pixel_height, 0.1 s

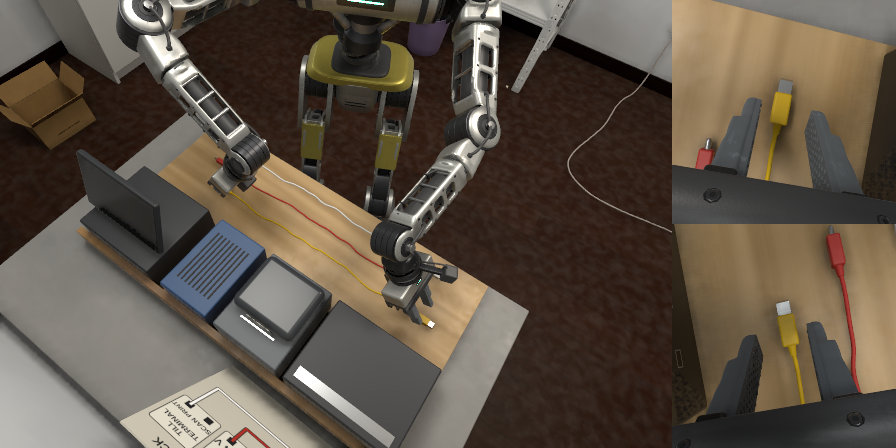R -219 828 572, -41 86 29, 58 0 82, 35. L 211 828 273, 41 87 -29, -58 0 -82, 35. Base. Camera 889, 4 87 49, 100 -5 0

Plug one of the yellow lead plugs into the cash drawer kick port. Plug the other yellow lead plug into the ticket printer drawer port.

R224182054500500500500 L421311053 B500500500
